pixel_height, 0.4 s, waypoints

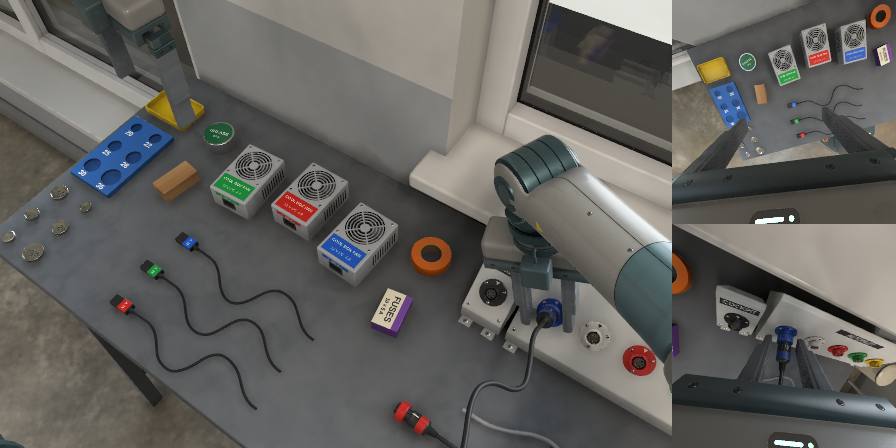R 230 775 391, 21 97 -12, 90 -25 -36, 42. L -275 576 634, 0 100 0, 70 0 -71, 128. Base. Camera 858, -5 81 58, 100 6 0

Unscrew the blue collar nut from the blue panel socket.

R546315082525543534499 L152090282500500500500 B500500500
